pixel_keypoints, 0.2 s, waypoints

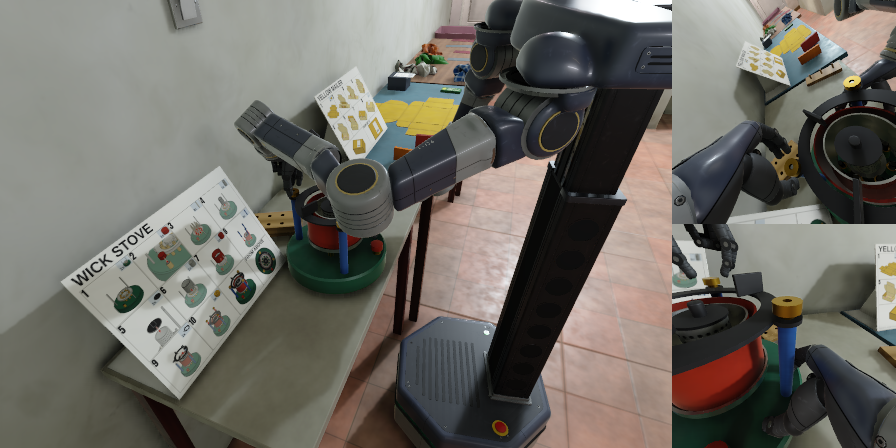R 79 3 1051, -48 85 23, -60 -50 62, 76, tips 16 1 124, 23 92 126, 7 92 125, -10 41 66, -21 39 59. L -108 -95 943, 4 80 59, -19 59 -78, 36, tips 16 -21 125, 23 -72 126, 6 -72 125, -10 -40 66, -22 -39 59. Base. Camera 700, -4 -80 -59

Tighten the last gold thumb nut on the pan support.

R549448503538517508517492502t489502499i500500500m498498500r500500499l500500500 L449366490452444487459425494t500500500i500500500m500500500r500500501l501499499 B500500500
